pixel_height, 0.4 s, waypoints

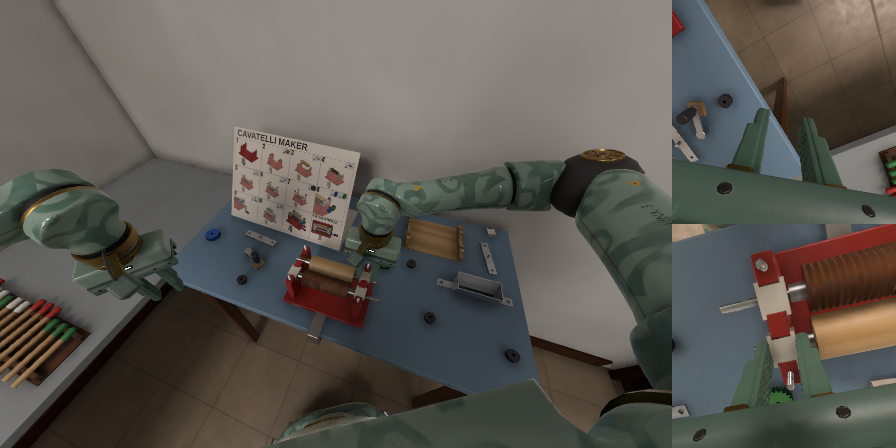R 73 486 272, -6 99 -16, -94 0 33, 23. L -317 392 191, 1 100 1, -87 1 -50, 28. Base. Camera 588, 0 74 67, 100 0 0

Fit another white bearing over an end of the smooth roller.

R365274101500500500515 L165287195 B500500500
